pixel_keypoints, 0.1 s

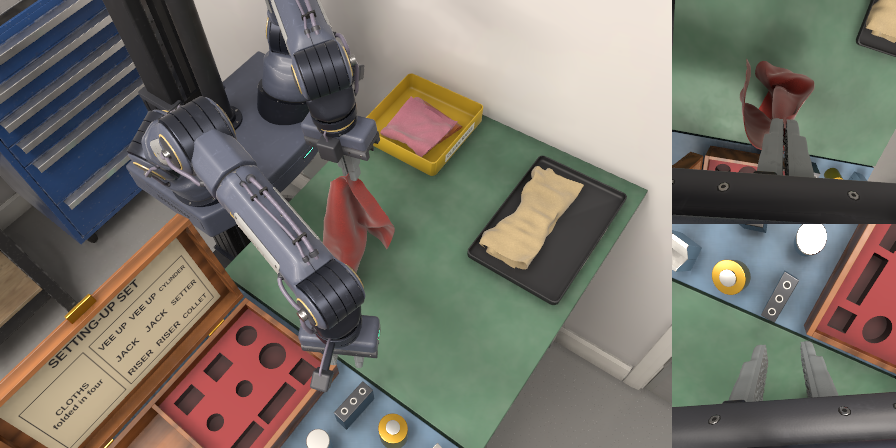R 16 211 954, 10 55 83, -98 -7 17, 31. L 26 -89 1017, 20 56 81, 86 29 -41, 2. Camera 1091, -10 -55 -83

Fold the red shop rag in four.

R502652500 L509327481530405482521401481
